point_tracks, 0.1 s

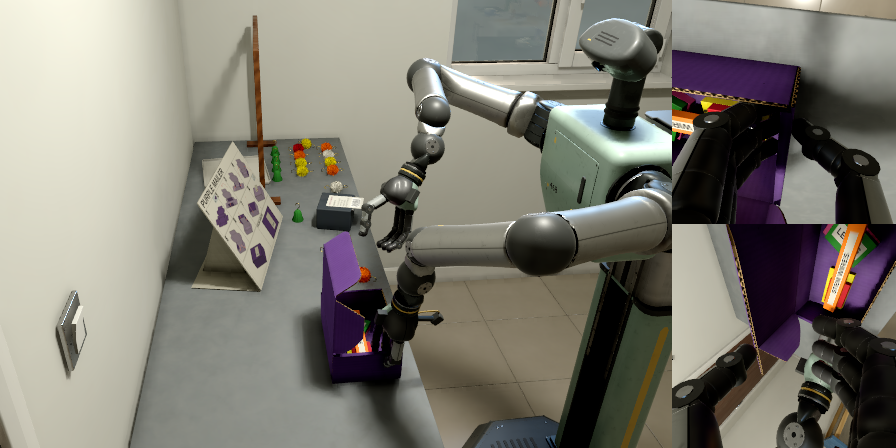R 90 29 1383, -50 86 -3, 76 46 46, 49, tips 0 -34 145, 23 33 147, 0 33 147, -23 32 146. L 112 290 1352, -20 80 57, 12 60 -79, 6, tips 0 15 145, 23 -9 146, 0 -9 147, -23 -10 147. Base. Camera 981, 1 -87 -49
0: (401.6, 189.9, 1.387)
1: (363.8, 228.8, 1.367)
2: (385.9, 242.5, 1.399)
3: (0.000, -0.034, 0.145)
4: (0.023, 0.033, 0.147)
5: (0.000, 0.033, 0.147)
6: (-0.023, 0.032, 0.146)
10: (400.0, 315.9, 1.283)
11: (386.8, 359.2, 1.341)
12: (384.6, 350.0, 1.362)
13: (0.000, 0.015, 0.145)
14: (0.023, -0.009, 0.146)
15: (0.000, -0.009, 0.147)
16: (-0.023, -0.010, 0.147)
base: (0.000, 0.000, 0.000)

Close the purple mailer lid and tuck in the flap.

0: (391.3, 177.5, 1.384)
1: (357.4, 221.3, 1.375)
2: (382.9, 231.0, 1.413)
3: (0.000, -0.037, 0.145)
4: (0.023, 0.035, 0.147)
5: (0.000, 0.035, 0.147)
6: (-0.023, 0.035, 0.146)
10: (400.4, 311.2, 1.277)
11: (387.2, 355.0, 1.335)
12: (384.8, 345.5, 1.357)
14: (0.023, -0.010, 0.146)
